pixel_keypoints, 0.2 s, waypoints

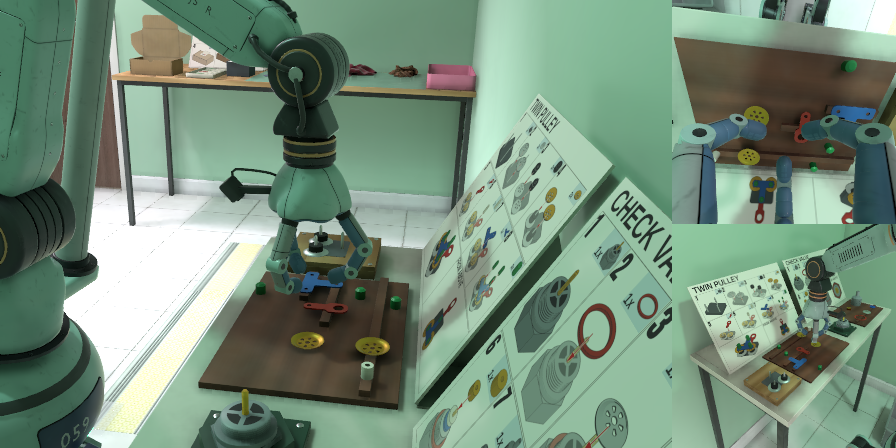R -32 70 774, -1 94 35, 54 -29 79, 43, tips 0 -29 133, 25 14 132, -25 15 132. Base. Camera 397, 3 -94 -34

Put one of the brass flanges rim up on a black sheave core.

R471474461455637457486604465t500500500i500500500m500500500 B500500500
